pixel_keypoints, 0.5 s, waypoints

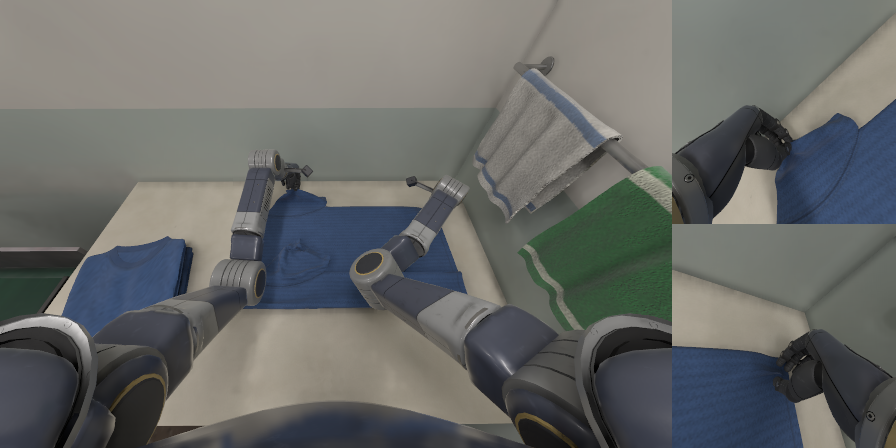R 335 -47 793, 1 57 82, 53 -69 48, 16, tips 14 31 124, 22 62 126, 3 62 126, -13 61 122, -28 64 110. L -149 -128 812, 0 58 82, -17 80 -57, 0, tips 17 -48 121, 22 -59 126, 4 -53 124, -12 -50 122, -28 -52 109. Base. Head 0 54. Camera 1454, 0 -58 -82

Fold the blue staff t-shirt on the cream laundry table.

R605441504587483502597471505t500491501i499508500m501510500r500511500l500510500 L453406500t501483491i498519492m500505498r500500500l500500500
